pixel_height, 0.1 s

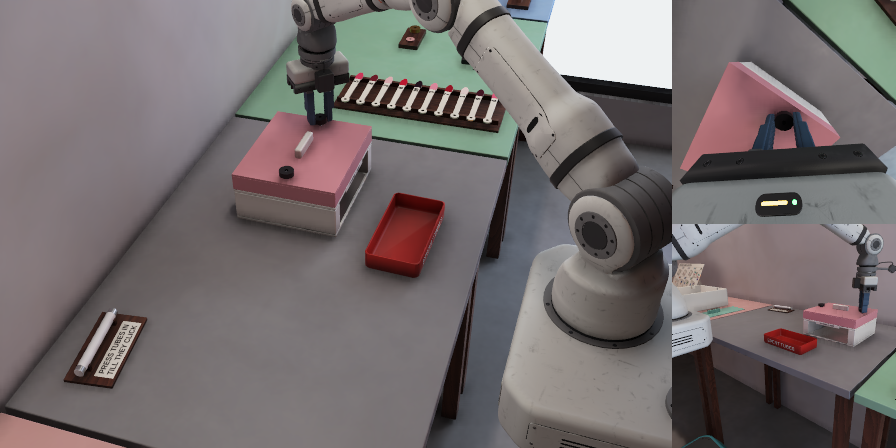R -50 866 1410, 0 100 0, 93 0 37, 25. Base. Camera 992, -1 63 78, 100 2 0

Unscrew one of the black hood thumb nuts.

R319115125500500500513 B500500500
